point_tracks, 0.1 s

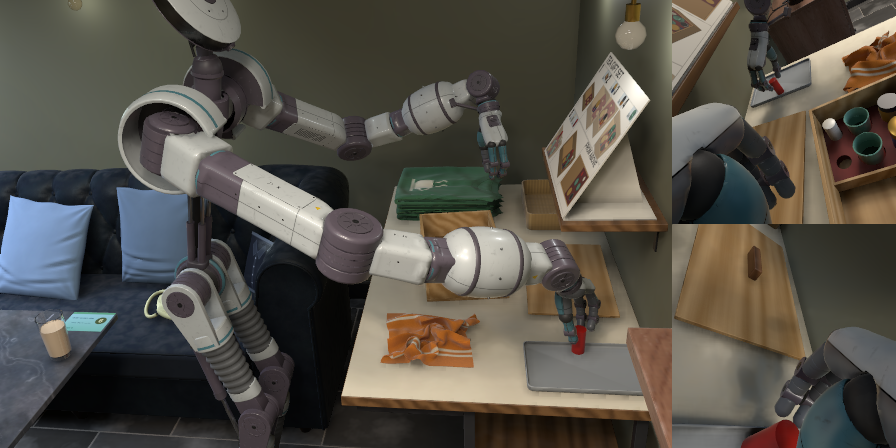R 563 243 1562, 22 92 32, 65 -38 65, 43, tips 21 26 153, 30 90 154, 6 90 154. L 459 -160 1987, 9 89 44, -20 -42 89, 30, tips 21 -33 153, 30 -83 155, 6 -83 155. Base. Camera 1025, -9 -89 -44
0: (572.1, 281.7, 1.523)
1: (571.9, 334.5, 1.541)
2: (583.1, 321.3, 1.582)
3: (0.021, 0.026, 0.153)
4: (0.030, 0.090, 0.154)
5: (0.006, 0.090, 0.154)
10: (490.7, 130.1, 1.934)
11: (486.9, 166.0, 2.009)
12: (493.7, 171.8, 1.965)
13: (0.021, -0.033, 0.153)
14: (0.030, -0.083, 0.155)
15: (0.006, -0.083, 0.155)
base: (0.000, 0.000, 0.000)

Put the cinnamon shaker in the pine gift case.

0: (572.0, 283.1, 1.525)
1: (571.9, 335.8, 1.543)
2: (583.1, 322.6, 1.585)
10: (490.5, 130.0, 1.934)
11: (486.8, 165.9, 2.009)
12: (493.6, 171.7, 1.965)
14: (0.030, -0.084, 0.155)
15: (0.006, -0.083, 0.154)
